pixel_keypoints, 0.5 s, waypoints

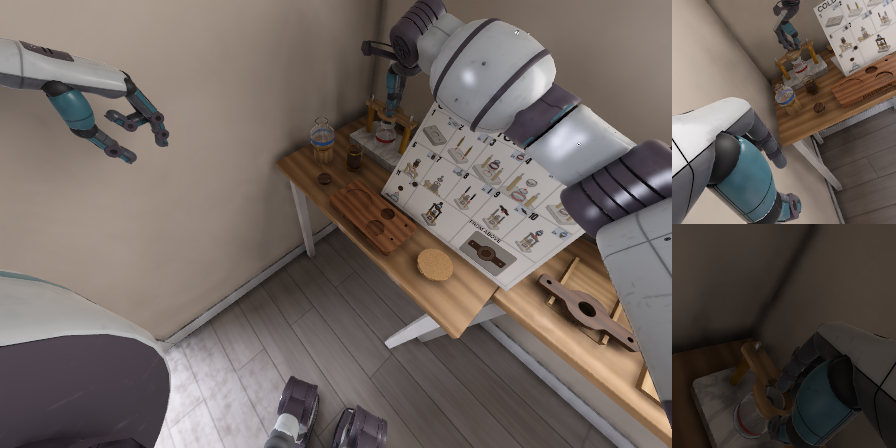R 170 -364 690, 0 52 86, 26 -83 50, 31, tips 21 32 153, 30 83 154, 6 84 154. L -354 -145 411, 0 55 84, -66 63 -41, 22, tips 21 -29 154, 22 -87 155, 9 -55 93. Base. Camera 556, 0 -55 -83

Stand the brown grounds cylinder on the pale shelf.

R558255481548331477551314489t500491500i500509500m500509500 L245272501297388504317374498t501500500i501500500m500500500 B500500500
